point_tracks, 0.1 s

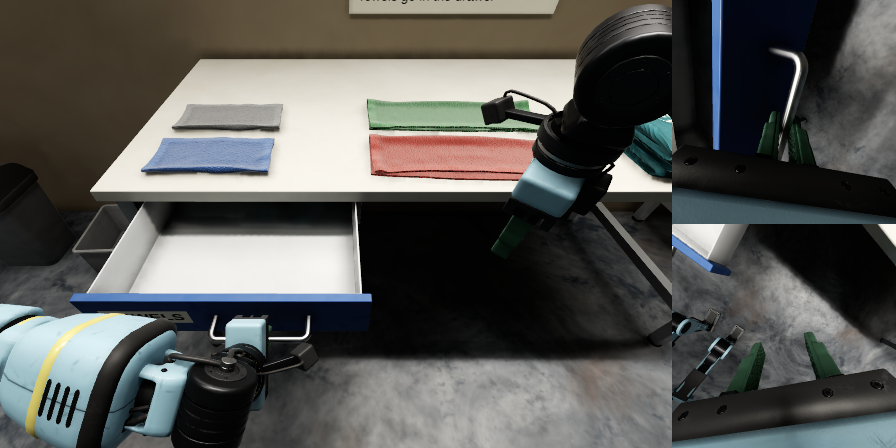R 226 11 406, -1 64 77, 64 -59 49, 51. L -119 189 527, 1 3 100, 0 100 -3, 12. Base. Head 0 46. Camera 1219, 0 -70 -72
0: (564.4, 157.0, 0.313)
1: (500.9, 249.0, 0.388)
2: (521.2, 215.6, 0.423)
10: (241.8, 366.8, 0.407)
11: (263.5, 346.1, 0.526)
12: (263.6, 326.8, 0.527)
base: (0.000, 0.000, 0.000)
head: (0.000, 0.801)

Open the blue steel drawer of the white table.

0: (564.6, 157.0, 0.313)
1: (501.0, 249.1, 0.388)
2: (521.3, 215.7, 0.423)
10: (241.6, 367.1, 0.406)
11: (263.1, 351.4, 0.525)
12: (263.6, 322.9, 0.527)
